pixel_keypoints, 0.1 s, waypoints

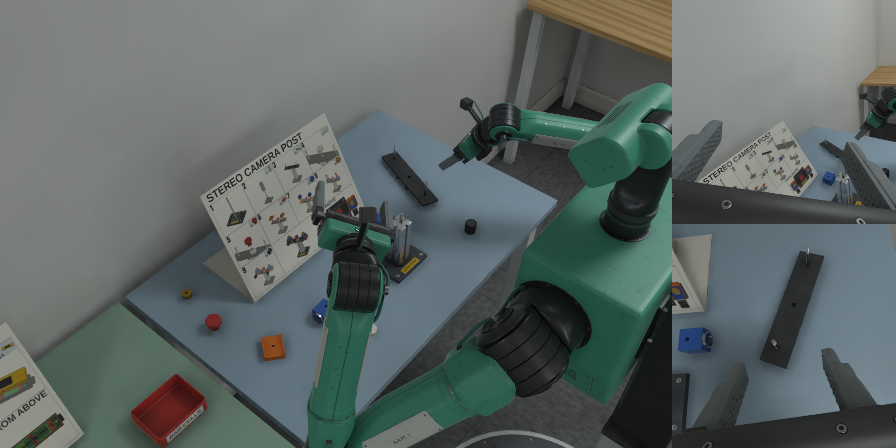R 301 -173 1956, -48 33 81, 58 -58 57, 68. L 29 -42 1292, -1 -66 75, 93 28 25, 110. Base. Camera 1444, 0 -70 -71

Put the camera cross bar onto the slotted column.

R626375516592416519612393516 L517533500550478500481446500 B500501499
